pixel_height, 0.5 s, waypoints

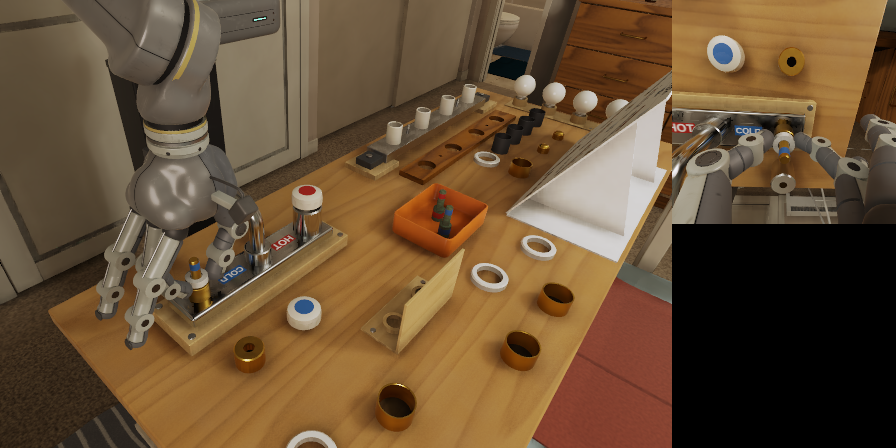R -154 391 408, -2 100 -3, -64 -4 -77, 24, tips 0 -25 175, 30 101 173, 0 22 178, -30 102 173. Base. Camera 468, 3 60 80, 100 -4 0

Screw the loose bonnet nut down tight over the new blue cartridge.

R193252112499501501515t500492500i500518488m500508500r500517488 B500500500
